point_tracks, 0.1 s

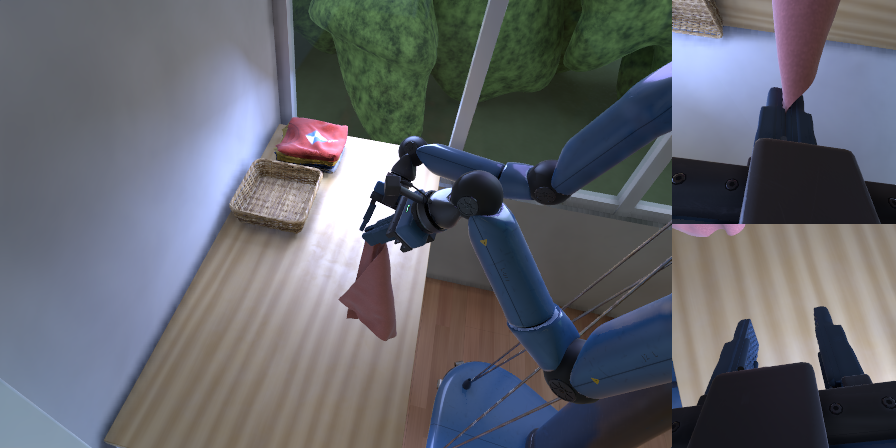R 96 19 1145, -43 89 12, -89 -44 8, 50. L 68 21 833, -64 28 72, -37 71 -60, 5. Base. Camera 1036, 3 -66 -75
0: (394.1, 187.9, 1.130)
1: (385.4, 236.8, 1.142)
2: (360.6, 224.6, 1.147)
10: (422.1, 215.1, 0.747)
11: (369.6, 239.1, 0.825)
12: (373.8, 229.4, 0.840)
base: (0.000, 0.000, 0.000)

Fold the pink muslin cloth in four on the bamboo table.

0: (394.1, 187.9, 1.130)
1: (385.4, 236.7, 1.142)
2: (360.6, 224.6, 1.147)
10: (422.1, 215.1, 0.747)
11: (370.0, 238.2, 0.827)
12: (373.5, 230.2, 0.839)
